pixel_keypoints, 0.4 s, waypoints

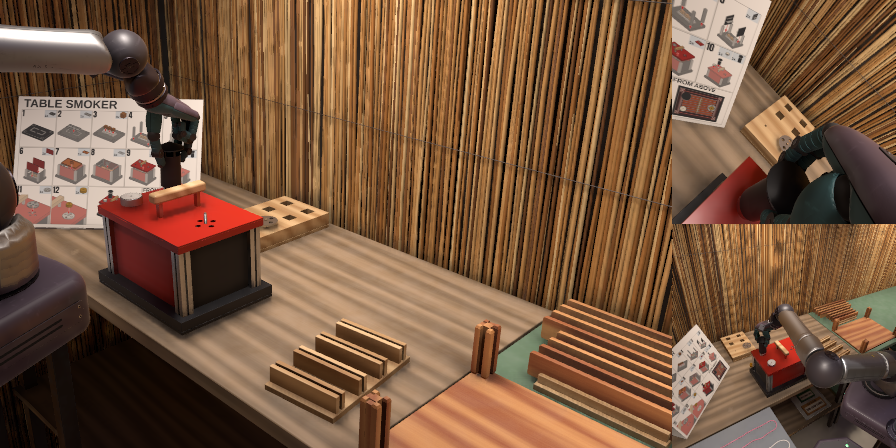R -309 -126 1360, -3 92 39, 49 -33 81, 31, tips 16 22 124, 23 68 125, 6 68 125, -10 43 56, -22 42 51. Base. Camera 654, 2 -92 -39

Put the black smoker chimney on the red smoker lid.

R332313504329411508342403499t500519495i499490497m500490497r500500500l500500500 B500500500
